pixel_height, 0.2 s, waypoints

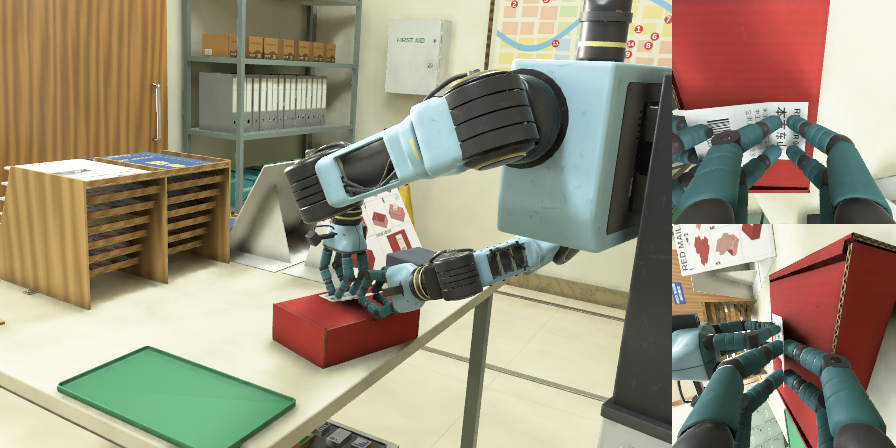R 85 416 1174, -58 42 70, 27 91 -32, 0, tips 18 -6 130, 19 5 130, -19 5 130, -19 -6 130. L 34 427 1234, 0 100 0, -64 0 77, 4, tips 19 10 131, 19 -10 131, -19 -10 131, -19 10 131. Base. Camera 516, 1 23 97, 100 -5 0

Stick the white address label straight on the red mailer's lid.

R370294100t500513493i500479487m500479488r500520489 L341293079500500500501t500501500i500500500m500499500r500500500 B500500500
